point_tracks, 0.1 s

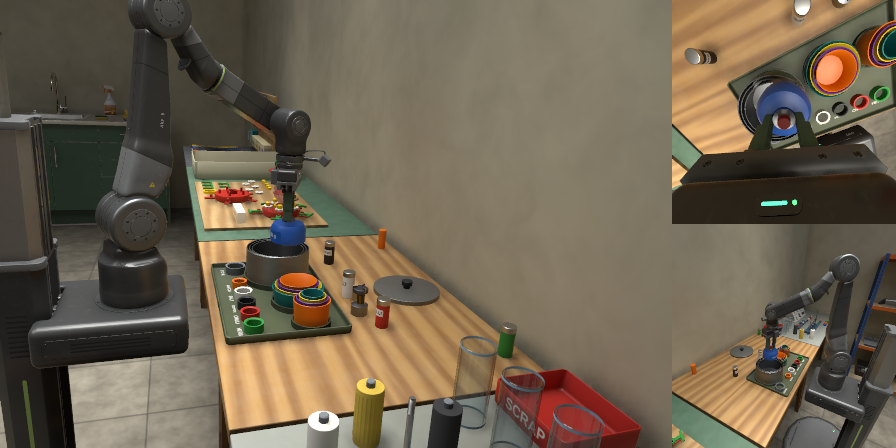R -120 -24 1286, -6 96 27, -5 27 -96, 32. Base. Camera 533, 6 -96 -28
0: (289.0, 166.4, 1.253)
1: (288.9, 210.9, 1.311)
2: (286.1, 216.1, 1.261)
base: (0.000, 0.000, 0.000)

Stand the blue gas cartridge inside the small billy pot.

0: (280.6, 167.7, 1.276)
1: (279.7, 212.8, 1.319)
2: (278.5, 214.8, 1.299)
